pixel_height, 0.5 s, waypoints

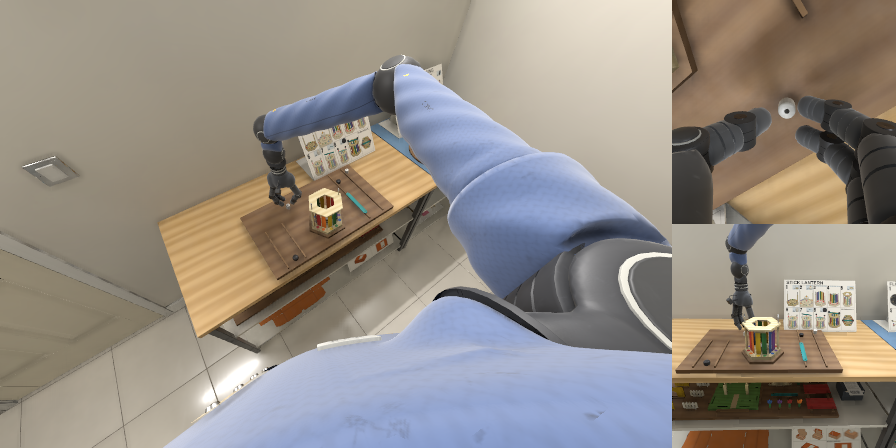R -221 814 688, 0 100 0, -100 0 7, 23, tips 0 -23 176, 15 22 178, -15 22 178. Base. Head -20 55. Camera 890, 0 82 57, 100 0 0

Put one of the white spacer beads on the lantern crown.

R287204045500500500501t500500500i500500500m500500500 B500500500 E501500
